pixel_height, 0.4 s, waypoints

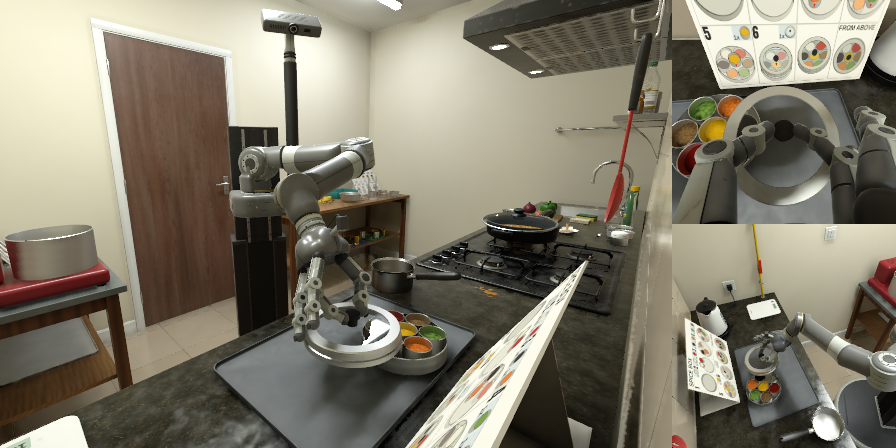R 26 289 555, 42 71 -57, -79 -2 -61, 22, tips 0 -24 175, 30 99 175, 0 22 177, -30 99 175. Camera 419, 0 22 98, 100 0 0

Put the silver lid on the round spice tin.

R389297129500502500485t500519493i500500500m500470487r500500500
